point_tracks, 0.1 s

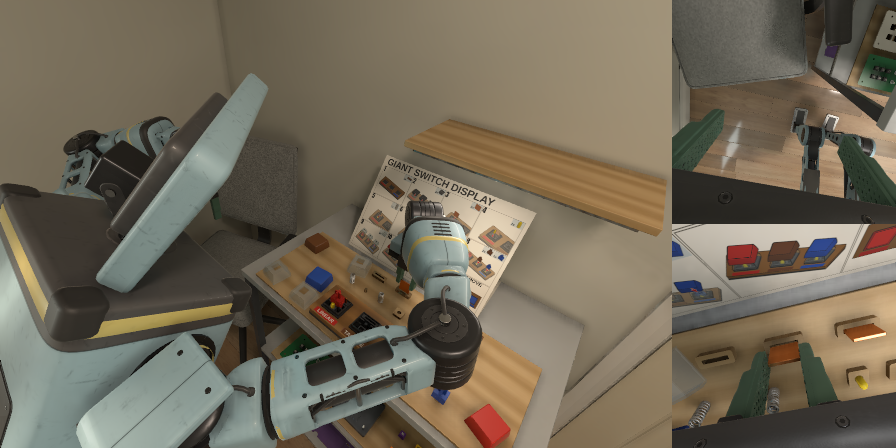R 184 150 814, -4 80 60, 73 44 -52, 29. L -386 -52 929, -5 80 60, 74 43 -52, 110. Base. Camera 658, 5 -80 -60
0: (414.5, 245.8, 0.741)
1: (397.5, 275.4, 0.827)
2: (413.5, 285.5, 0.801)
10: (196.4, 169.1, 0.856)
11: (217.2, 214.6, 0.895)
12: (194.3, 196.9, 0.962)
base: (0.000, 0.000, 0.000)

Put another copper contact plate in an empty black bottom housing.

0: (415.1, 237.6, 0.719)
1: (398.0, 269.2, 0.803)
2: (413.6, 278.8, 0.779)
10: (196.3, 169.1, 0.856)
11: (217.2, 214.6, 0.895)
12: (194.3, 196.9, 0.962)
